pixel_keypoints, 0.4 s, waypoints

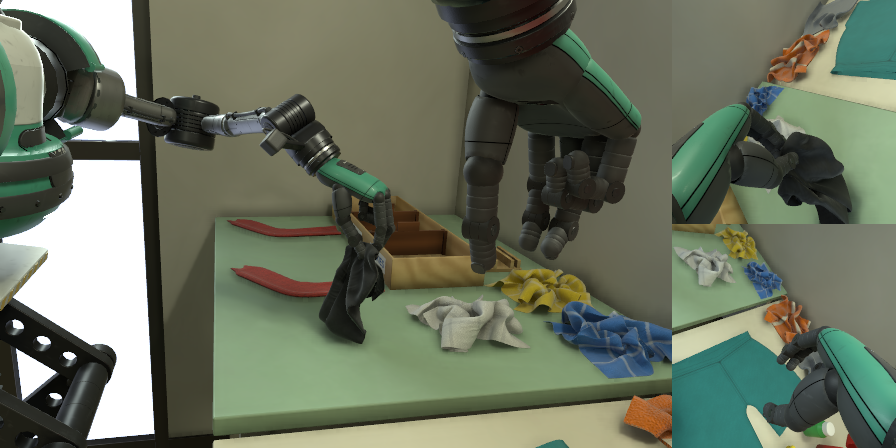R 118 12 354, -5 96 27, 78 -13 62, 49, tips 15 15 125, 23 79 126, 6 79 126, -10 40 66, -22 39 59. L 43 37 780, 10 97 21, -95 2 32, 0, tips 21 -45 122, 17 -59 126, 5 -49 122, -10 -43 56, -22 -42 51. Base. Camera 377, 4 -96 -26

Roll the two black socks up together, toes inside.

R703239498643537498705514498t500500500m500500500r500500500l500499499 L534396490530520494543521494t499471483i503522491m499511493r500500500l500500500 B500500500
